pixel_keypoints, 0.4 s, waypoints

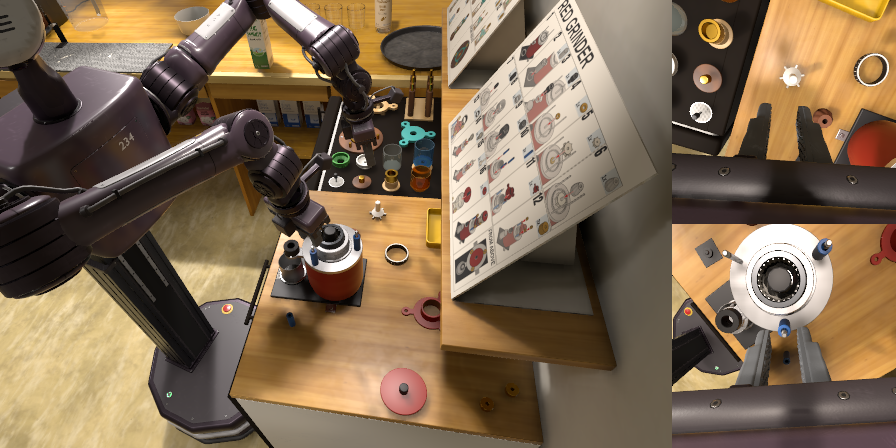R -50 24 814, 21 51 84, 77 44 -46, 24. L 82 -163 1002, 24 62 74, 9 75 -66, 23. Base. Camera 856, -7 -65 -76

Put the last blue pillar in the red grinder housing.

R456467500466509500482524500 L523338500 B500500519
